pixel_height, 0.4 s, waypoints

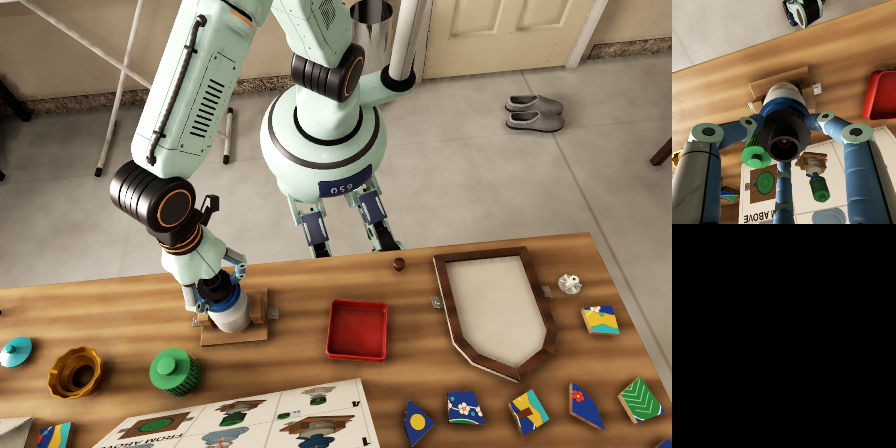R -246 656 319, 0 100 0, 75 0 -66, 50, tips 0 -32 146, 28 17 146, -29 17 146. Base. Camera 810, -5 83 55, 100 6 0

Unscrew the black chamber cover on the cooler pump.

R213283155499402500485t500535482i461477473m541474471 B500500500
